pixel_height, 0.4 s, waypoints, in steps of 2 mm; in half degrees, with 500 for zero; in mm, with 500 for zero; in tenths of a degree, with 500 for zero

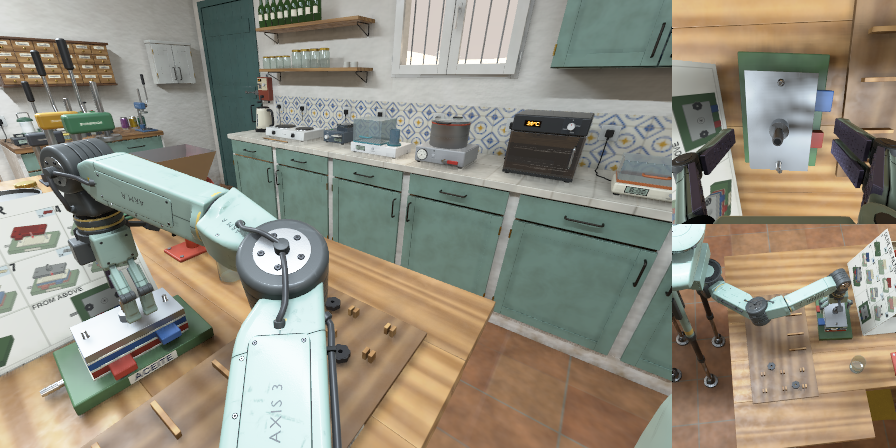R -374 364 458, -2 100 2, 77 3 -64, 113. Base. Camera 1368, 0 43 90, 100 0 0

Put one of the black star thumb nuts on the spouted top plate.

R168288512524466508457 B500500500
